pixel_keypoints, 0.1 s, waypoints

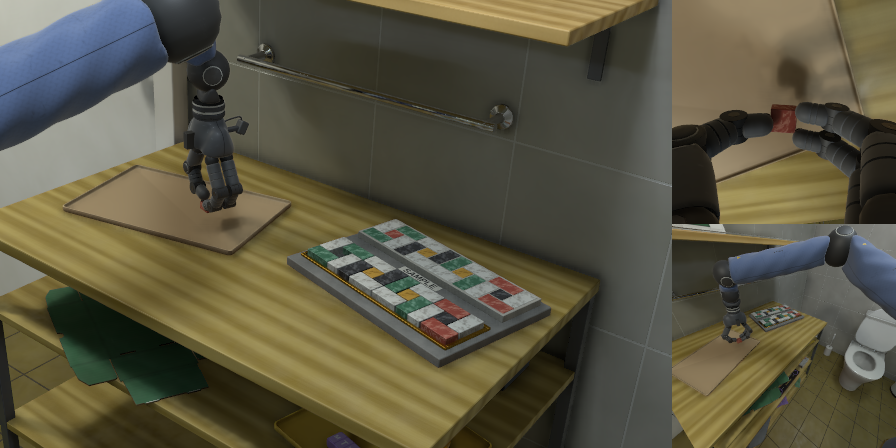R -243 -40 1722, -5 89 44, 60 38 -70, 20, tips 0 -22 159, 15 20 160, -15 20 161. Base. Camera 793, 5 -90 -44

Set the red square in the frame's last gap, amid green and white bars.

R382377493381461490384468495t500503498i500497499m500498499 B500500500
